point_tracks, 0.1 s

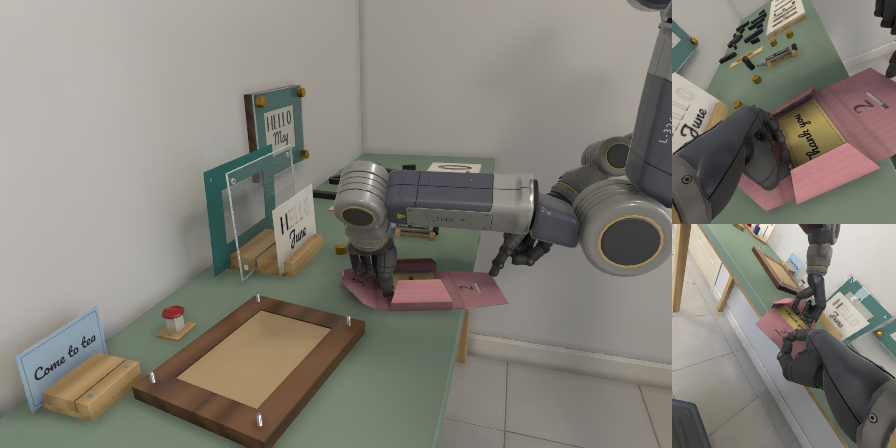R 318 79 810, -17 94 29, -96 -9 -28, 0, tips 33 78 95, 28 109 122, 6 40 64, -10 38 58, -22 38 55. L 87 112 786, 17 92 34, -2 35 -94, 1, tips 17 -35 107, 18 -58 108, 6 -43 74, -10 -40 67, -21 -39 60. Base. Camera 1201, -4 -94 -35
0: (541.7, 202.2, 0.775)
1: (525.6, 269.5, 0.812)
2: (515.7, 268.7, 0.807)
3: (0.033, 0.078, 0.095)
4: (0.028, 0.109, 0.122)
5: (0.006, 0.040, 0.064)
6: (-0.010, 0.038, 0.058)
7: (-0.022, 0.038, 0.055)
10: (377.1, 223.5, 0.745)
11: (388.1, 293.3, 0.776)
12: (387.1, 287.3, 0.795)
13: (0.017, -0.035, 0.107)
14: (0.018, -0.058, 0.108)
15: (0.006, -0.043, 0.074)
16: (-0.010, -0.040, 0.067)
17: (-0.021, -0.039, 0.060)
base: (0.000, 0.000, 0.000)

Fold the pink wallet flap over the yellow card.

0: (557.3, 217.8, 0.798)
1: (532.3, 281.8, 0.832)
2: (523.3, 279.7, 0.825)
6: (-0.010, 0.037, 0.059)
7: (-0.022, 0.038, 0.054)
10: (377.5, 226.4, 0.747)
11: (388.5, 296.5, 0.776)
12: (387.4, 289.9, 0.797)
13: (0.017, -0.034, 0.107)
14: (0.018, -0.061, 0.110)
